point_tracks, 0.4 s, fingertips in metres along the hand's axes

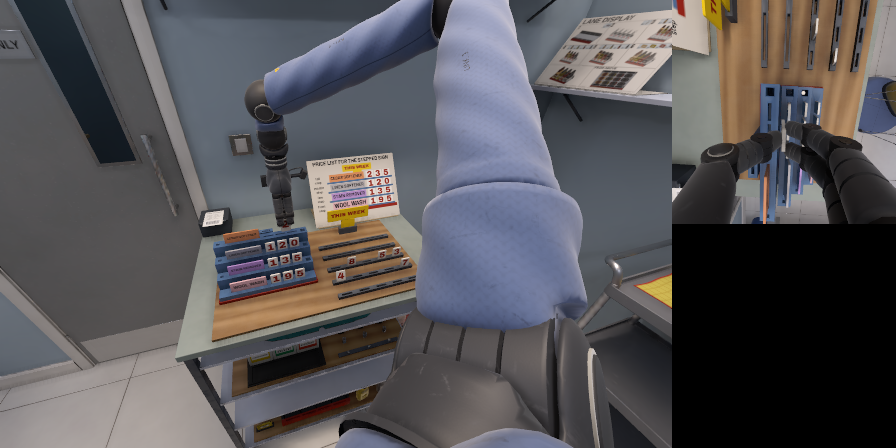R -165 -17 824, 1 82 57, 29 54 -79, 0, tips 0 -12 176, 15 10 178, -15 11 178. Base. Head -51 33. Camera 1516, 0 -83 -55
0: (278.5, 183.6, 0.755)
1: (283.1, 216.0, 0.832)
2: (283.9, 219.3, 0.816)
3 thumb: (0.000, -0.012, 0.176)
4 index: (0.015, 0.010, 0.178)
5 middle: (-0.015, 0.011, 0.178)
base: (0.000, 0.000, 0.000)
head: (-0.897, 0.582)

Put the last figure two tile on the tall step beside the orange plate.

0: (258.8, 183.9, 0.766)
1: (264.8, 215.9, 0.842)
2: (265.2, 219.2, 0.827)
3 thumb: (0.000, -0.002, 0.172)
4 index: (0.015, 0.002, 0.175)
5 middle: (-0.015, 0.002, 0.174)
